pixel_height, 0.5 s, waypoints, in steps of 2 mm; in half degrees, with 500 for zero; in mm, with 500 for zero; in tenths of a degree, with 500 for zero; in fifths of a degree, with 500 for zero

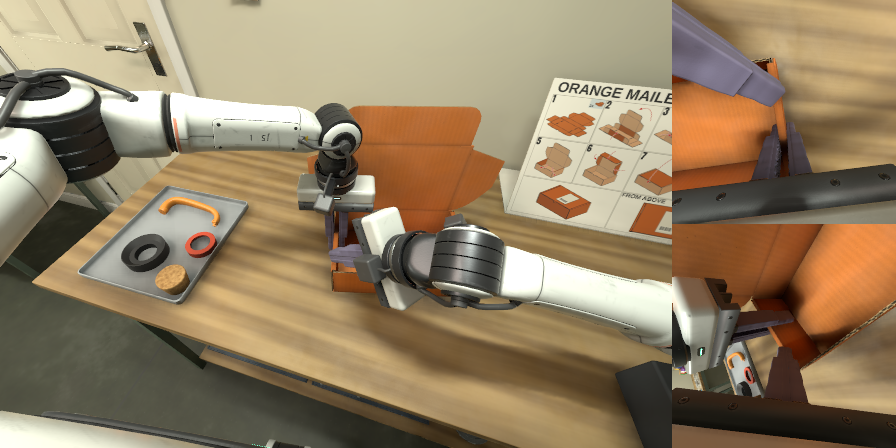R 4 411 289, -48 70 53, 33 70 -63, 0. L 1 465 360, 0 100 1, -100 0 5, 10. Base. Head 9 49. Camera 1298, 0 75 66, 100 0 0

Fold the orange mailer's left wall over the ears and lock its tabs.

R343250450495501496502 L336241416499500501514 B500500500 E500500
